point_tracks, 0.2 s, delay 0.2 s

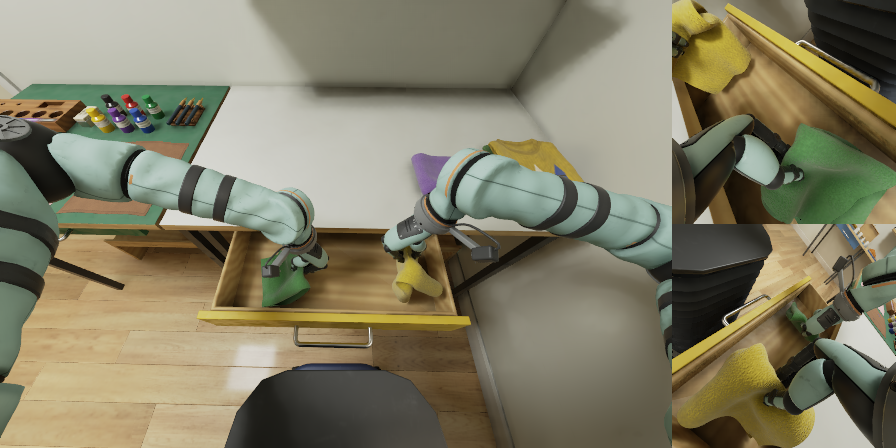R 131 64 442, 27 52 81, -96 14 23, 9, tips 13 18 105, 18 40 105, 3 40 107. L -76 105 517, -47 48 75, -89 -25 -39, 6, tips 13 -19 105, 18 -37 104, 3 -37 105. Base. Head 0 41. Camera 1226, 0 -54 -84
0: (399.3, 224.3, 0.345)
1: (409.1, 254.8, 0.439)
2: (393.9, 256.5, 0.446)
3: (0.013, 0.018, 0.105)
4: (0.018, 0.040, 0.105)
5: (0.003, 0.040, 0.107)
10: (324.5, 248.1, 0.428)
11: (296.9, 267.5, 0.512)
12: (307.3, 269.4, 0.522)
13: (0.013, -0.019, 0.105)
14: (0.018, -0.037, 0.104)
15: (0.003, -0.037, 0.105)
base: (0.000, 0.000, 0.000)
head: (0.001, 0.722)

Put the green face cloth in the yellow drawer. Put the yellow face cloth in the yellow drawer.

0: (399.3, 224.3, 0.345)
1: (406.7, 255.1, 0.440)
2: (396.2, 256.2, 0.445)
3: (0.016, 0.053, 0.092)
4: (0.015, 0.020, 0.093)
5: (0.005, 0.028, 0.099)
10: (327.8, 252.3, 0.442)
11: (302.9, 270.7, 0.530)
12: (310.9, 272.0, 0.537)
13: (0.017, -0.054, 0.092)
14: (0.015, -0.020, 0.094)
15: (0.004, -0.029, 0.099)
head: (0.000, 0.722)
